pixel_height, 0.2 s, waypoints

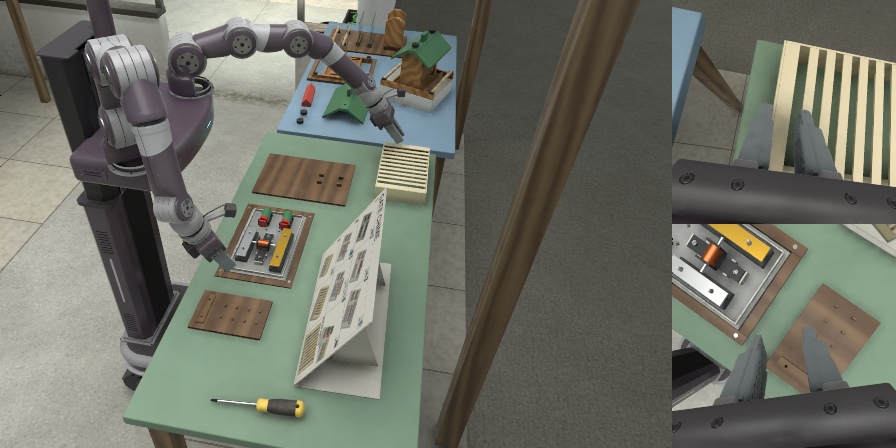R -224 929 909, 35 91 24, 57 0 -82, 38. L 261 990 1577, 61 79 -11, -17 0 -98, 25. Base. Camera 1074, 3 66 75, 100 -5 0

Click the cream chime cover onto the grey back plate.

R223258145 L399137081 B500500500
